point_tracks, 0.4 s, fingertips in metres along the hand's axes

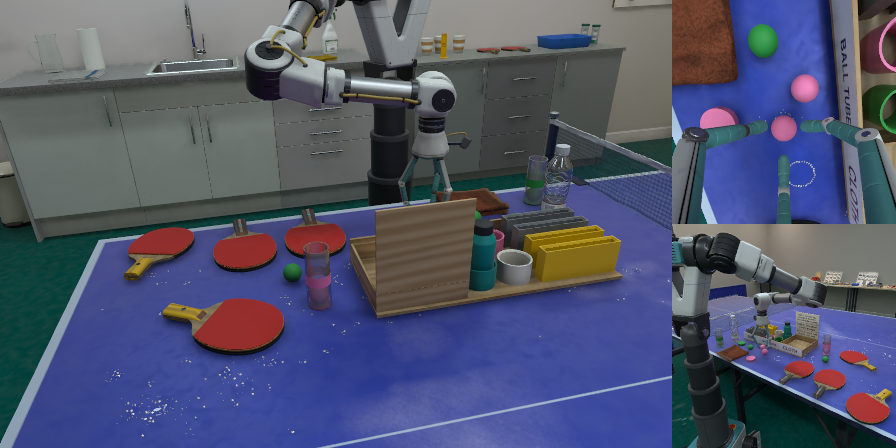R 225 -32 1218, 4 90 44, -48 40 -78, 49, tips 0 -31 200, 27 15 199, -27 15 199. Base. Camera 576, -4 -90 -44
0: (428.8, 163.5, 1.165)
1: (431.2, 204.8, 1.245)
2: (421.8, 215.5, 1.191)
3 thumb: (0.000, -0.031, 0.200)
4 index: (0.027, 0.015, 0.199)
5 middle: (-0.027, 0.015, 0.199)
base: (0.000, 0.000, 0.000)

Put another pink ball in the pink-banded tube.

0: (428.6, 169.8, 1.172)
1: (430.9, 210.4, 1.252)
2: (421.6, 221.3, 1.198)
4 index: (0.027, 0.016, 0.199)
5 middle: (-0.027, 0.016, 0.199)
